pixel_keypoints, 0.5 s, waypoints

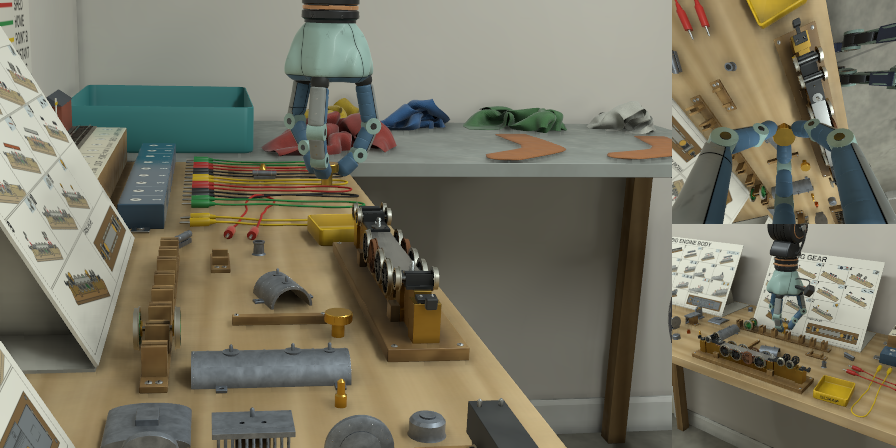R -10 -65 1032, -2 97 23, 73 18 -66, 19, tips 0 -18 146, 15 10 146, -15 9 146. Base. Camera 304, 3 -97 -23

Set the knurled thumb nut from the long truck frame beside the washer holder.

R420265490418431489420439491t500509496i487493493m512494494 B500500500
